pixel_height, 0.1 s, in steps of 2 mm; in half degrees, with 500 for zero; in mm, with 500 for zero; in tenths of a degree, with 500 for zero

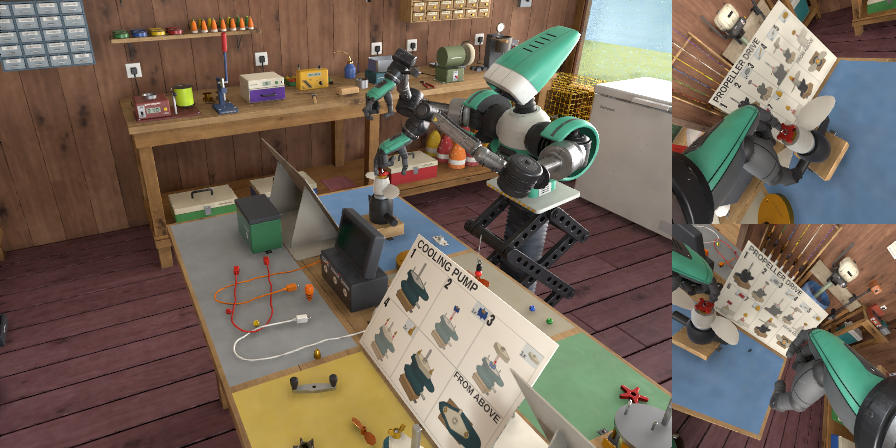R 141 515 1765, 0 100 0, -91 1 -41, 25, tips 16 19 107, 17 75 108, 6 44 74, -10 40 66, -21 39 59. L 164 618 1545, 1 100 0, 100 -1 -8, 48, tips 15 -4 124, 12 -90 125, 6 -44 75, -10 -40 66, -21 -39 59. Base. Camera 1657, -1 46 89, 100 1 0

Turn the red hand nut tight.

R377119571500500500500t500500500i500501500m500500500r500500500l500500500 L389169519500502500501t500501500i505499500m500500499r500500500l500500500 B500500500
